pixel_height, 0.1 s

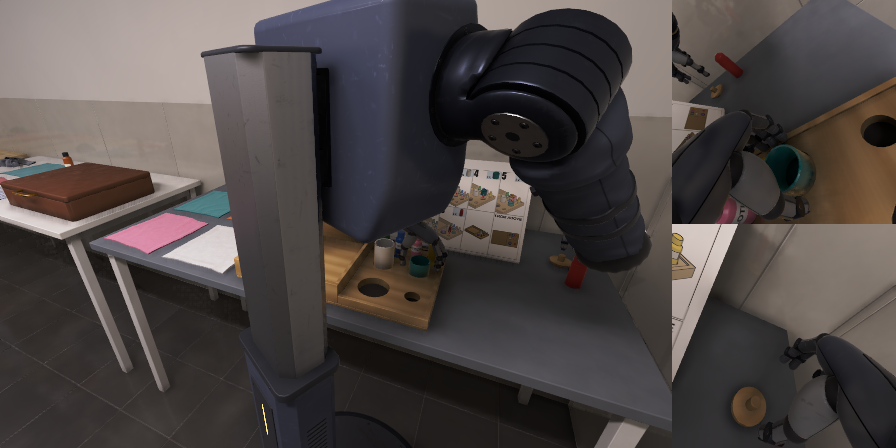R 658 440 804, 12 98 12, 71 -17 68, 77, tips 15 1 124, 24 92 126, 6 92 126, -10 41 65, -21 39 59. L 221 479 736, -1 100 0, -96 0 28, 73, tips 15 -3 124, 22 -90 125, 4 -91 126, -13 -91 122, -27 -91 108. Base. Camera 534, -1 43 90, 100 2 0

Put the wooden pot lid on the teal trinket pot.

R568236094500500500499t500499500i501501500m500500500r500500500l500500500 L419263055500500500499t500500500i499500500m500500500r500500500l500499500 B500500500
